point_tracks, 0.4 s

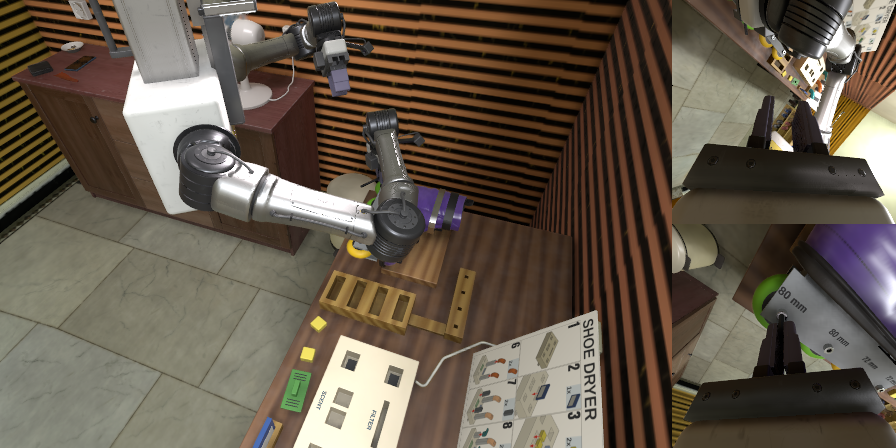R 136 -133 1155, 13 65 75, 46 63 -63, 5. L 11 -337 1030, 23 97 4, 18 0 -98, 24. Base. Camera 878, -3 -70 -72
0: (382.0, 141.1, 1.065)
1: (381.4, 172.9, 1.163)
2: (386.2, 178.0, 1.147)
10: (328.4, 40.1, 1.025)
11: (341.2, 84.8, 1.008)
12: (337.7, 90.6, 1.051)
base: (0.000, 0.000, 0.000)

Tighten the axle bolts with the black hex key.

0: (380.9, 141.0, 1.072)
1: (381.7, 173.6, 1.167)
2: (384.1, 178.0, 1.153)
10: (328.1, 40.1, 1.025)
11: (340.9, 84.8, 1.008)
12: (337.5, 90.6, 1.052)
